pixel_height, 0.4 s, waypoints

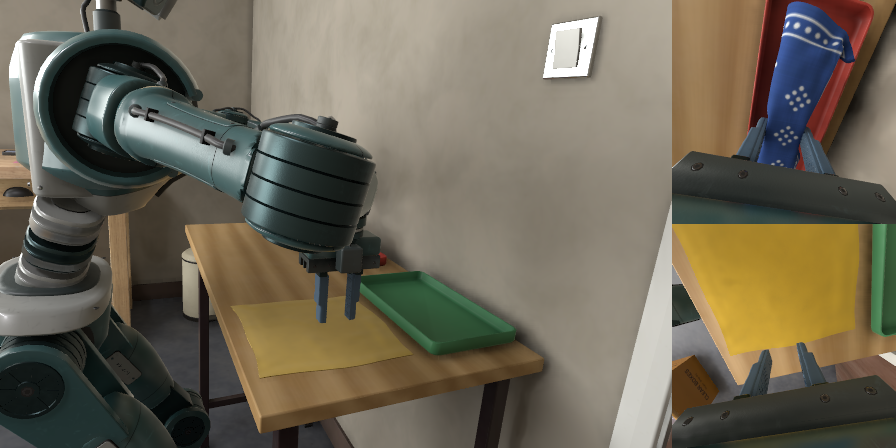R 20 294 631, 1 100 -1, 93 0 36, 36. L 22 307 1227, -1 100 0, 92 1 40, 45. Base. Camera 376, 2 24 97, 100 -7 0

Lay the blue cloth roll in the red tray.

R335310082500500500500 L335227059500500500498 B500500500
